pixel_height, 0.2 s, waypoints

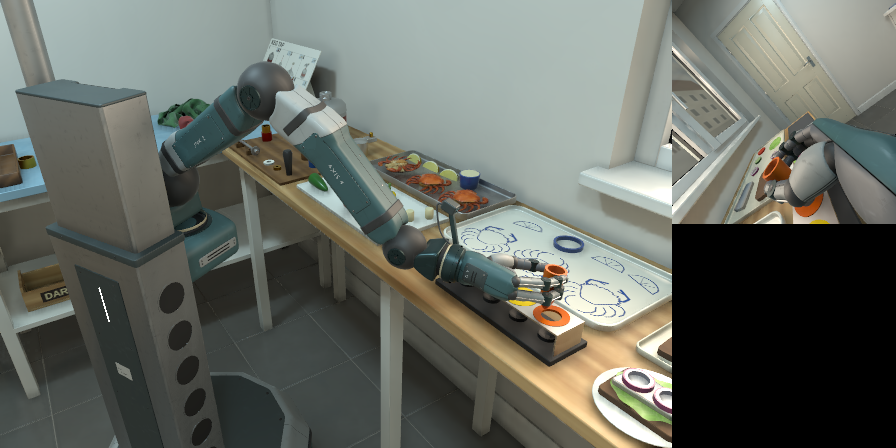R 320 479 709, 98 13 15, 15 3 -99, 29, tips 15 24 124, 24 68 126, 7 68 125. Base. Camera 605, -2 46 89, 100 4 0

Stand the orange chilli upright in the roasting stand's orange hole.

R554278126500501499486t500504498i499498499m500498499 B500500500
